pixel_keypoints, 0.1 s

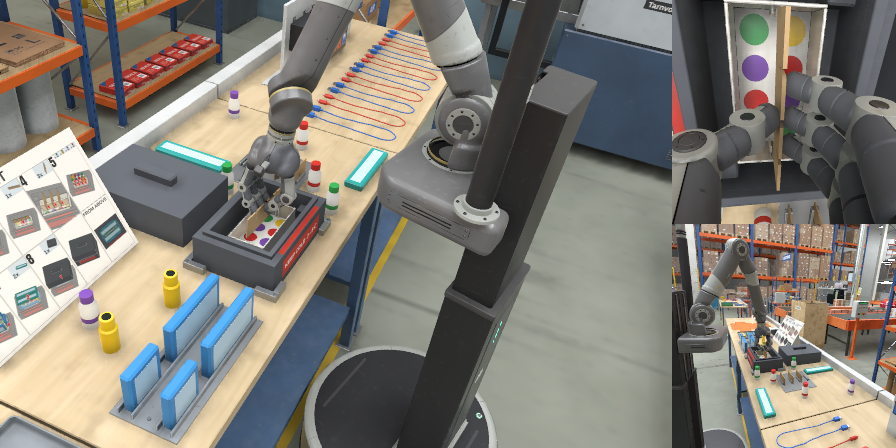R -167 -49 1402, -26 77 58, -89 -42 15, 0, tips 0 -15 175, 30 7 178, 0 7 178, -30 7 178. Base. Camera 965, 12 -78 -61

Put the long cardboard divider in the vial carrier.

R438406503t500508498i500496499m500495498r500495498 B500500500
